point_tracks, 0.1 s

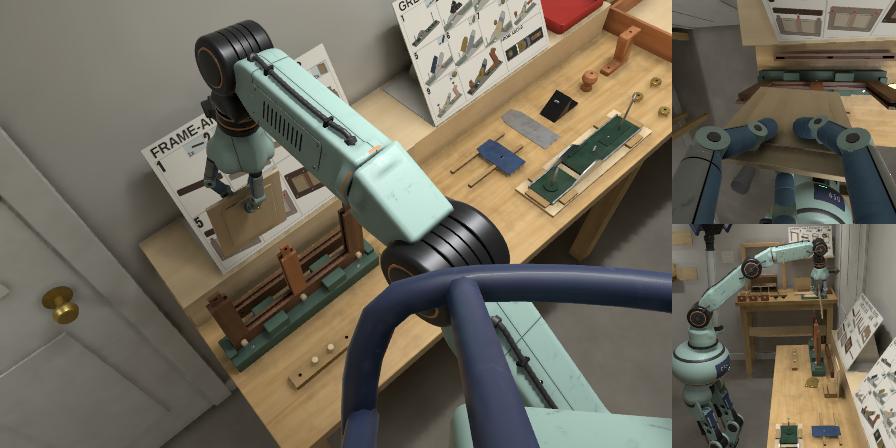R -146 -42 832, -10 63 77, 99 -4 15, 16, tips 0 -15 146, 14 10 147, -13 8 150. Base. Camera 1890, -10 -56 -82
0: (239.3, 138.7, 0.740)
1: (230.9, 196.5, 0.829)
2: (254.1, 195.8, 0.835)
3: (0.000, -0.015, 0.146)
4: (0.014, 0.010, 0.147)
5: (-0.013, 0.008, 0.150)
base: (0.000, 0.000, 0.000)

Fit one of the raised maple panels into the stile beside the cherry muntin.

0: (220.8, 154.8, 0.727)
1: (219.5, 212.2, 0.817)
2: (233.4, 211.7, 0.820)
3: (0.000, -0.010, 0.144)
4: (0.007, 0.010, 0.144)
5: (0.001, -0.001, 0.142)
